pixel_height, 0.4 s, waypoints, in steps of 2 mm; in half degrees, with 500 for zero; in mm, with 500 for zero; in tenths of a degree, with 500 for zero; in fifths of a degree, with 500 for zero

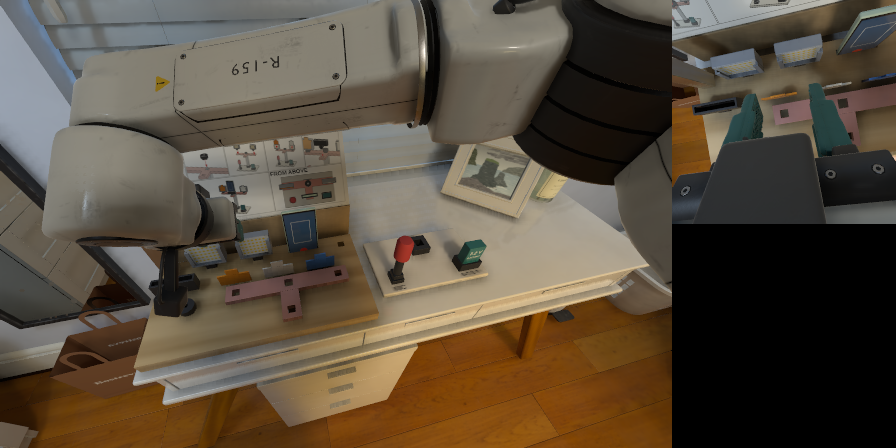R -185 299 282, -12 80 58, 98 0 20, 46. Base. Head 4 44. Camera 1253, 0 70 72, 100 0 0

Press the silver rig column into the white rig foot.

R128239469504498501503 E500500
